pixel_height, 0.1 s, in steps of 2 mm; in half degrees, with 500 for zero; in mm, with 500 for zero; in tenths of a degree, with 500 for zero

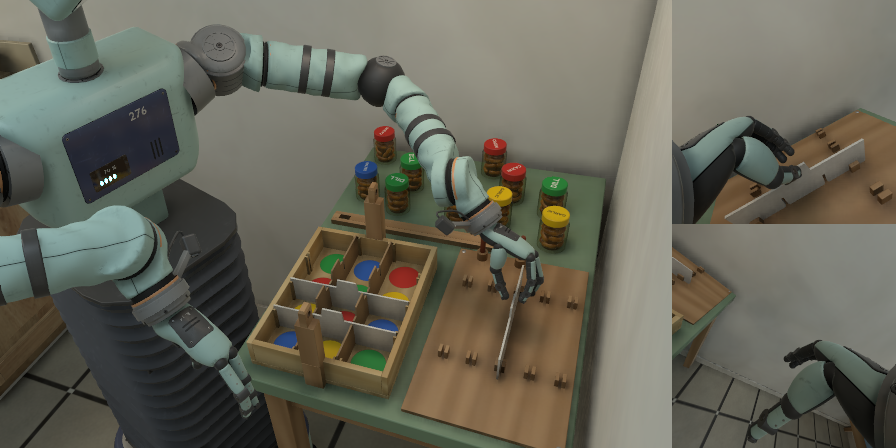R -189 586 452, 0 100 0, 75 1 -66, 81, tips 13 -10 103, 18 89 104, 3 90 105. L 219 711 689, -3 91 -41, -93 12 34, 15, tips 13 -26 105, 18 -53 106, 3 -53 105. Base. Camera 1624, -6 62 78, 100 9 0

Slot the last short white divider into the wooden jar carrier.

R222382519500500500500 L512300448500500500499t500499500i500502500m500501500 B500500500
